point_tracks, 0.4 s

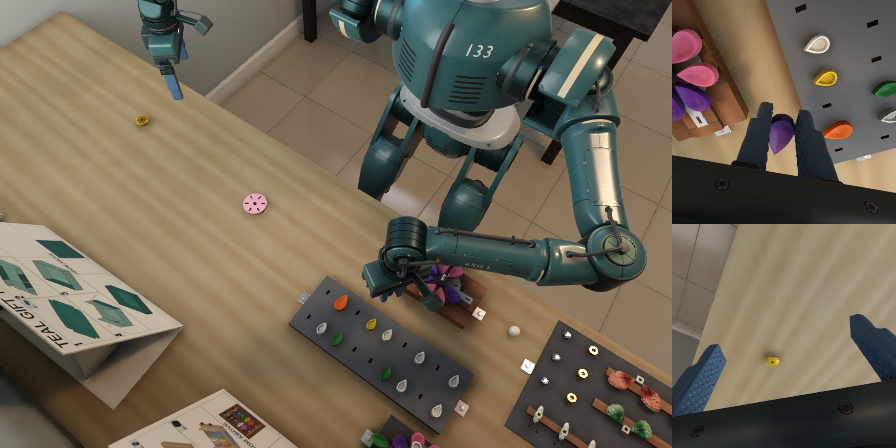R -335 -322 1039, -2 50 86, 7 86 -50, 110. L 104 130 923, -2 50 86, -93 31 -20, 21. Base. Camera 962, 1 -50 -87
0: (162.5, 24.7, 0.936)
1: (181.4, 51.9, 1.072)
2: (175.9, 94.8, 1.007)
10: (397.6, 264.5, 0.819)
11: (379.6, 295.2, 0.919)
12: (399.2, 288.0, 0.927)
base: (0.000, 0.000, 0.000)

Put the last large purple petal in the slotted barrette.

0: (162.6, 24.8, 0.936)
1: (181.4, 51.9, 1.072)
2: (176.0, 94.9, 1.007)
10: (456.5, 253.6, 0.831)
11: (438.4, 288.2, 0.928)
12: (447.0, 273.8, 0.943)
